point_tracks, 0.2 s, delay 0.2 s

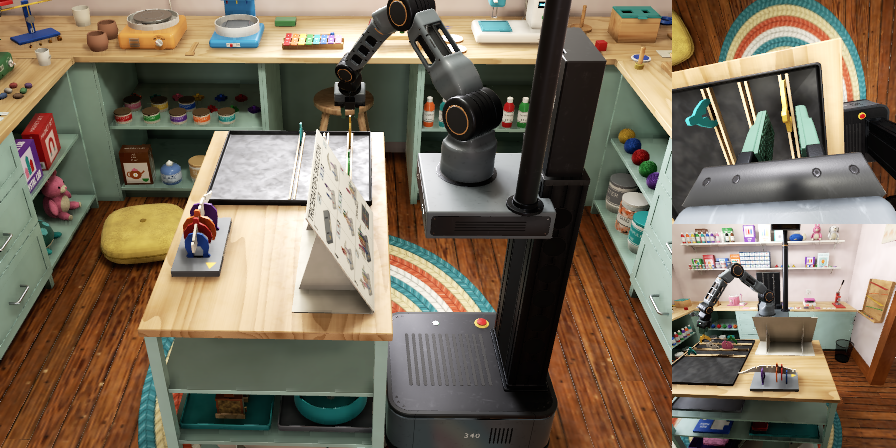R 44 -358 2270, 2 57 82, 100 1 -3, 30. Base. Camera 1879, -1 -83 -56
0: (348.8, 83.1, 2.171)
1: (341.1, 110.6, 2.271)
2: (356.7, 110.7, 2.270)
base: (0.000, 0.000, 0.000)

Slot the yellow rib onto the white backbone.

0: (348.6, 89.7, 2.183)
1: (342.1, 116.7, 2.283)
2: (355.5, 116.7, 2.281)
